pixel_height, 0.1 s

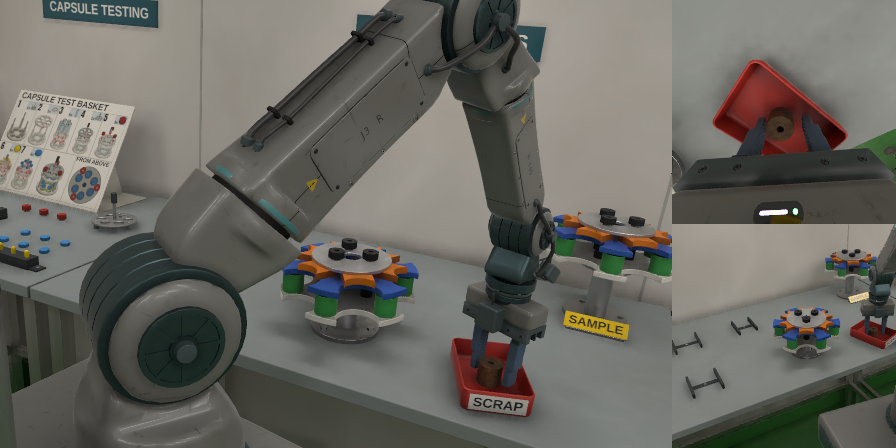R 274 446 754, 0 100 1, 63 1 -78, 48. Base. Camera 476, 3 30 95, 100 -8 0

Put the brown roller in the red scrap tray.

R496348064 B500500500
